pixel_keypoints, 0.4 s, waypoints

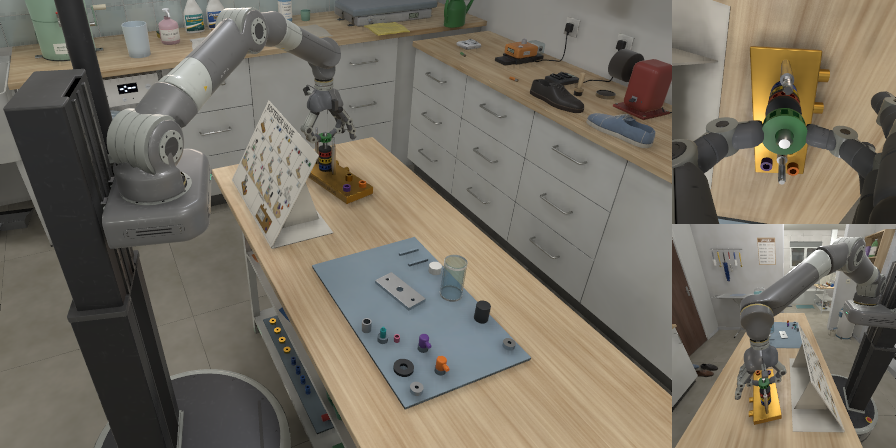R -37 -282 1814, 0 82 57, 80 -34 49, 35, tips 0 -30 157, 30 95 176, 0 28 159, -30 95 176. Base. Camera 936, 0 -82 -57

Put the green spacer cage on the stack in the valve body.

R487333509483386511493381507t500513494i500500500m500479491r500500500 B500500500
